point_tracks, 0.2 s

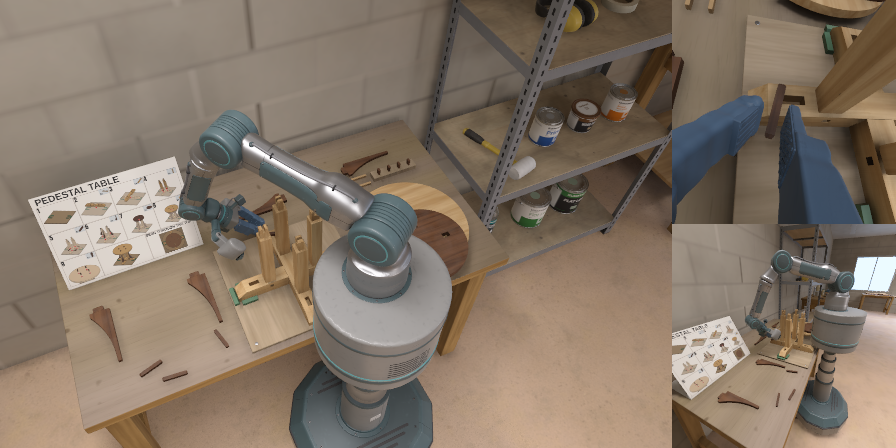R -232 24 1778, 71 33 63, 18 77 -61, 21. Base. Camera 2247, 2 -62 -79
0: (228.8, 217.9, 1.702)
1: (259.9, 225.6, 1.790)
2: (261.2, 235.9, 1.765)
base: (0.000, 0.000, 0.000)

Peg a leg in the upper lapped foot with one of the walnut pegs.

0: (231.7, 221.3, 1.719)
1: (262.1, 228.8, 1.808)
2: (263.5, 239.1, 1.783)
